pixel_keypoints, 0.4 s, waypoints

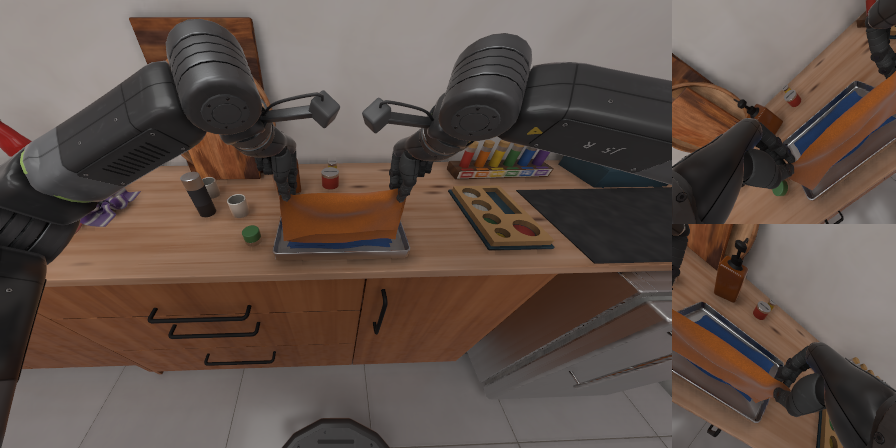R 124 -60 433, 0 73 68, -7 -68 73, 0, tips 16 38 124, 23 52 125, 6 53 125, -10 43 56, -22 42 51. L -91 -62 422, 0 73 68, -8 68 -73, 0, tips 14 -38 125, 22 -50 125, 4 -47 126, -10 -43 56, -22 -42 51. Base. Head 0 36. Camera 414, 0 -73 -68

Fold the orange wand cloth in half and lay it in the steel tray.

R578358500t502520492i497489496m499491495r500500500l500500500 L440352500450455495452444505t503476490i498512495m501511494r500500500l501501501 E501500
